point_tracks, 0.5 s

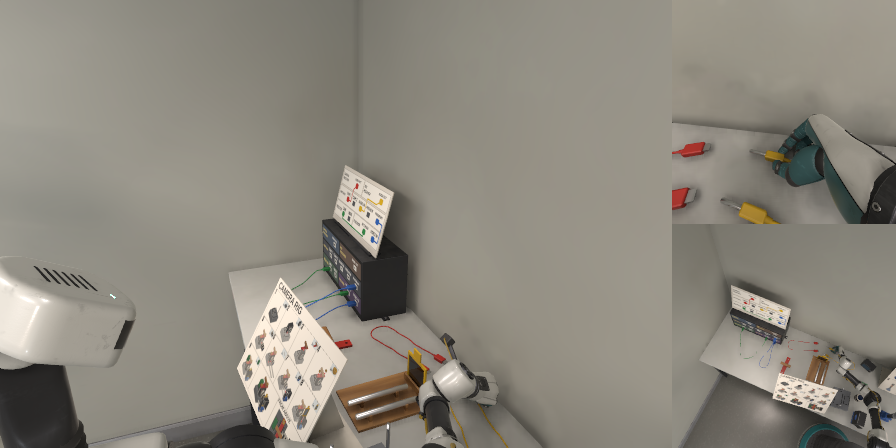R 359 443 1155, -5 58 81, 99 -8 12, 1, tips 16 35 124, 16 59 126, 7 44 69, -10 40 60, -21 40 55. Base. Camera 824, -2 -94 -33
0: (484.9, 376.3, 1.058)
1: (466.2, 390.1, 1.154)
2: (473.8, 389.1, 1.156)
3: (0.016, 0.035, 0.124)
4: (0.016, 0.059, 0.126)
5: (0.007, 0.044, 0.069)
6: (-0.010, 0.040, 0.060)
7: (-0.021, 0.040, 0.055)
base: (0.000, 0.000, 0.000)

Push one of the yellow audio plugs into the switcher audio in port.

0: (485.3, 373.2, 1.056)
1: (466.9, 387.2, 1.153)
2: (474.1, 386.2, 1.155)
3: (0.017, 0.046, 0.121)
4: (0.018, 0.048, 0.122)
5: (0.007, 0.044, 0.063)
6: (-0.010, 0.041, 0.057)
7: (-0.021, 0.040, 0.052)
